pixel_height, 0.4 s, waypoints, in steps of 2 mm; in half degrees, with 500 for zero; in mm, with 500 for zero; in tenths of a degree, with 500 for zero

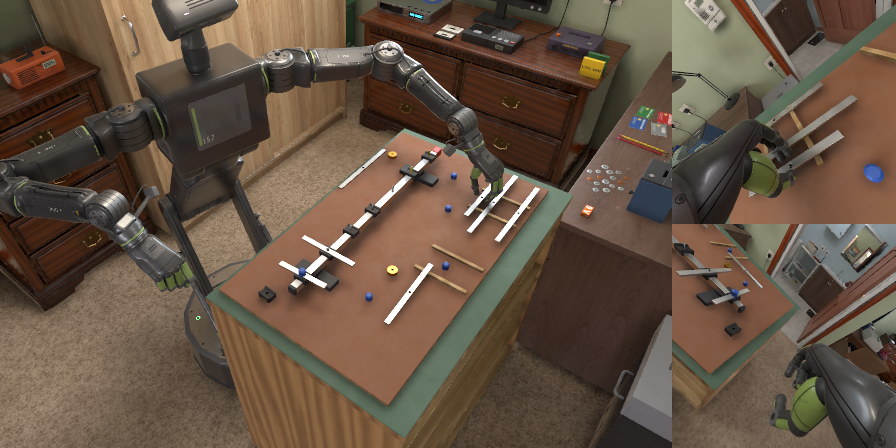R -382 914 758, 0 100 1, 89 0 -46, 15, tips 18 26 107, 17 68 107, 6 43 74, -10 40 66, -21 39 60. L 400 1027 1168, 0 100 0, -79 0 62, 19, tips 15 -30 125, 23 -64 125, 7 -64 126, -10 -40 66, -22 -39 59. Base. Camera 1926, -2 70 72, 100 3 0

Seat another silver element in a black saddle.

R174282506500500500501t500500501i500500500m500500500r500500499l501500500 L481195445500499500501t500501500i500499501m500500500r500500499l500500500 B500500500
